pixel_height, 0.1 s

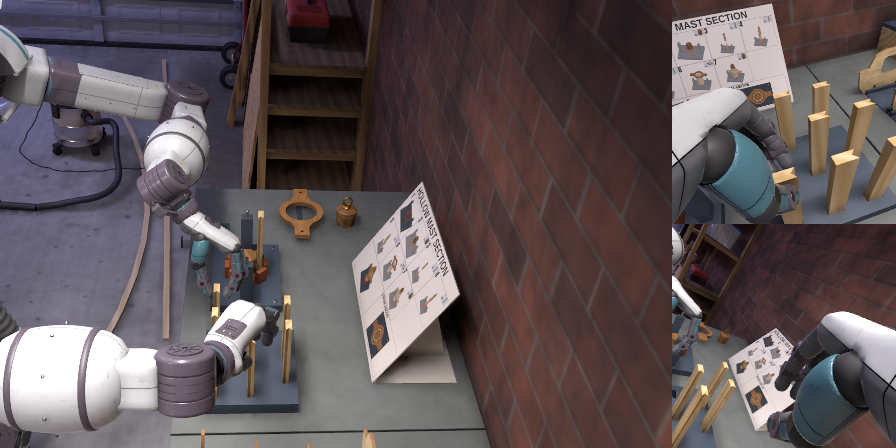R -63 929 917, 22 87 45, 39 -50 77, 26, tips 21 35 153, 30 81 155, 6 81 154. L -161 1093 1245, 3 91 -41, -100 0 -9, 18, tips 21 -39 153, 29 -78 154, 6 -77 154. Base. Camera 1273, 5 59 81, 100 -8 0

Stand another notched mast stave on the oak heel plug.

R251347344t500500500i500500500m500500500 L217288180500500500494t500498500i500502500m500505500 B500500500
